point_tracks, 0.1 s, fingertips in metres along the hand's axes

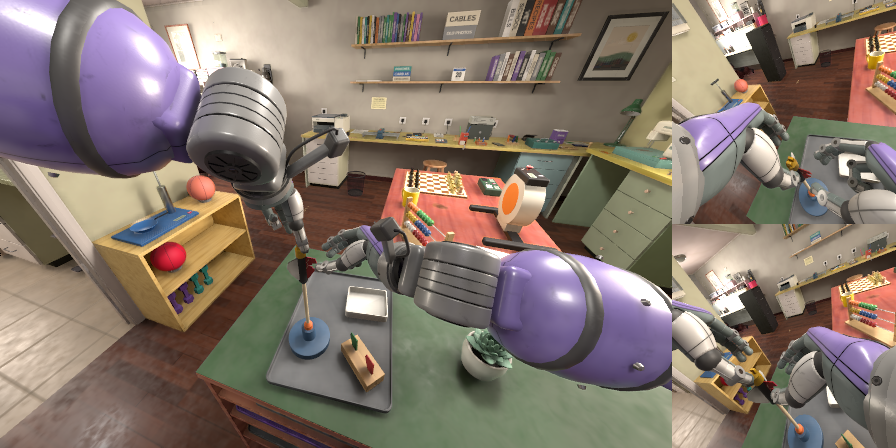R -17 60 399, -80 34 49, 28 -50 82, 31, tips 15 24 124, 24 70 125, 6 70 125, -10 40 66. L -66 18 387, 21 78 59, 40 48 -78, 51, tips 15 -14 124, 24 -80 126, 6 -79 125, -10 -40 66. Base. Camera 1311, 0 -85 -53
0: (387.4, 235.3, 0.340)
1: (320.7, 266.1, 0.378)
2: (329.7, 247.9, 0.420)
3 thumb: (0.015, 0.024, 0.124)
4 index: (0.024, 0.070, 0.125)
5 middle: (0.006, 0.070, 0.125)
6 ring: (-0.010, 0.040, 0.066)
10: (270.1, 169.6, 0.315)
11: (302.7, 244.9, 0.359)
12: (291.5, 223.5, 0.414)
13 thumb: (0.015, -0.014, 0.124)
14 index: (0.024, -0.080, 0.126)
15 middle: (0.006, -0.079, 0.125)
16 ring: (-0.010, -0.040, 0.066)
base: (0.000, 0.000, 0.000)

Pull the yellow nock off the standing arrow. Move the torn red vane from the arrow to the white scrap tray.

0: (383.9, 236.9, 0.344)
1: (318.9, 265.8, 0.384)
2: (326.8, 250.4, 0.420)
3 thumb: (0.015, 0.029, 0.124)
4 index: (0.024, 0.067, 0.125)
5 middle: (0.006, 0.067, 0.125)
10: (270.8, 174.8, 0.319)
11: (302.2, 247.3, 0.366)
12: (292.5, 228.2, 0.414)
13 thumb: (0.015, -0.019, 0.124)
14 index: (0.024, -0.075, 0.126)
15 middle: (0.006, -0.074, 0.125)
16 ring: (-0.010, -0.039, 0.066)
